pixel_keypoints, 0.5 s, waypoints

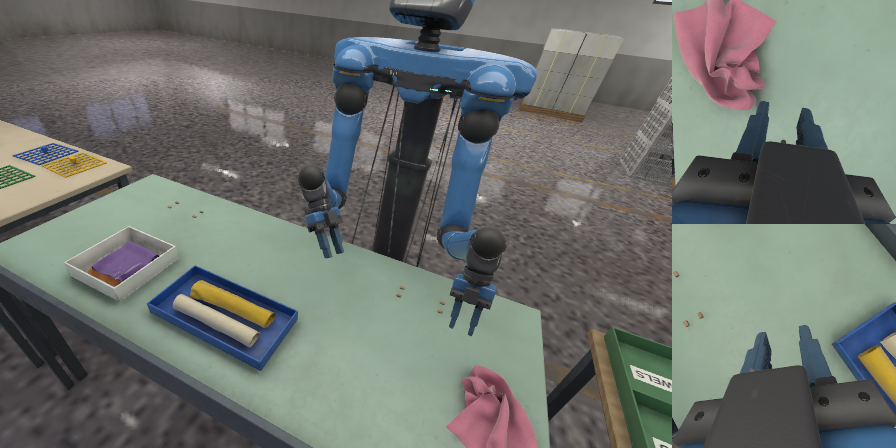R -7 80 945, 28 96 2, -75 23 -62, 35. L 319 258 825, -19 96 21, -86 -27 44, 35. Base. Camera 824, 8 -81 -58

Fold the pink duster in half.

R485481500503536500489544500 L637585500613644500635657500 B500561500
